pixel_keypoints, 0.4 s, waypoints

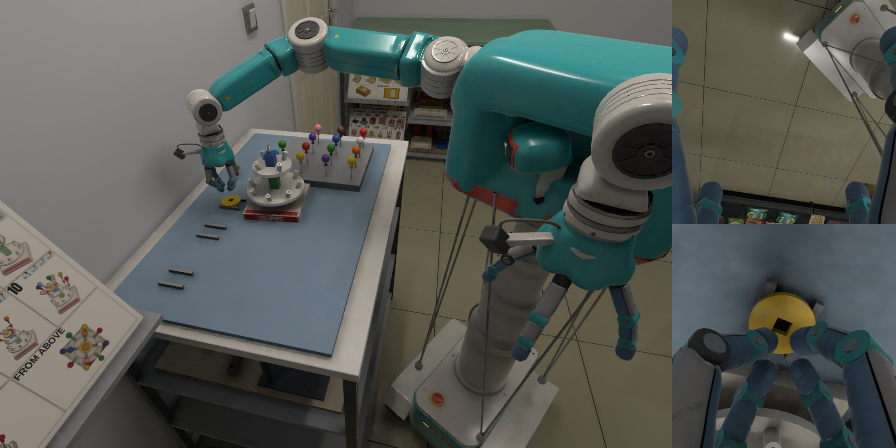R -294 -103 990, 4 76 64, 57 -55 61, 15, tips 0 -14 123, 14 0 123, 0 14 124, -15 0 123. L 240 94 415, 4 76 64, -70 -44 56, 126, tips 0 73 123, 73 0 123, 0 -73 123, -73 0 123. Base. Camera 1473, -4 -76 -64

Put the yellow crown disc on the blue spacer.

R382401528386464523398453528t500500499i500500500m500500500r500500500 L756503500t500500500
